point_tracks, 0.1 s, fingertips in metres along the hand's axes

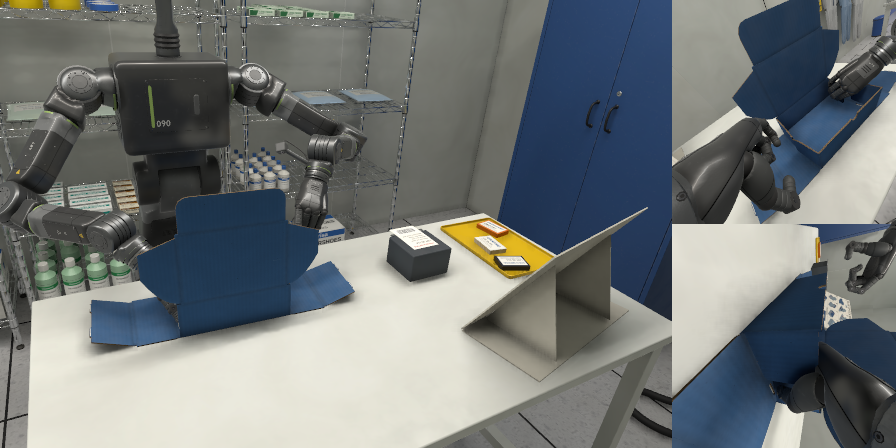R -319 189 1006, 24 95 -21, 90 -14 41, 0, tips 13 42 123, 16 55 125, 4 53 125, -12 51 122, -28 50 109. L -101 24 1153, -34 88 32, -7 -36 93, 30, tips 16 -16 107, 16 -78 108, 6 -44 74, -10 -40 66, -22 -39 59. Base. Camera 658, 6 -89 -45
0: (170.3, 258.9, 1.032)
1: (175.1, 315.9, 1.002)
2: (185.1, 313.8, 1.010)
3 thumb: (0.013, 0.042, 0.123)
4 index: (0.016, 0.055, 0.125)
5 middle: (0.004, 0.053, 0.125)
6 ring: (-0.012, 0.051, 0.122)
7 little: (-0.028, 0.050, 0.109)
10: (308.6, 187.0, 1.115)
11: (292.3, 229.2, 1.176)
12: (292.0, 237.1, 1.130)
13 thumb: (0.016, -0.016, 0.107)
14 index: (0.016, -0.078, 0.108)
15 middle: (0.006, -0.044, 0.074)
16 ring: (-0.010, -0.040, 0.066)
17 little: (-0.022, -0.039, 0.059)
base: (0.000, 0.000, 0.000)

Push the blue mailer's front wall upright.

0: (170.1, 264.2, 1.037)
1: (174.4, 321.3, 1.008)
2: (184.3, 319.2, 1.016)
3 thumb: (0.018, 0.068, 0.110)
4 index: (0.019, 0.038, 0.118)
5 middle: (0.005, 0.045, 0.121)
6 ring: (-0.012, 0.047, 0.120)
7 little: (-0.027, 0.049, 0.108)
10: (345.1, 192.2, 1.124)
11: (320.9, 229.9, 1.187)
12: (322.2, 239.2, 1.142)
15 middle: (0.006, -0.044, 0.075)
17 little: (-0.021, -0.039, 0.059)
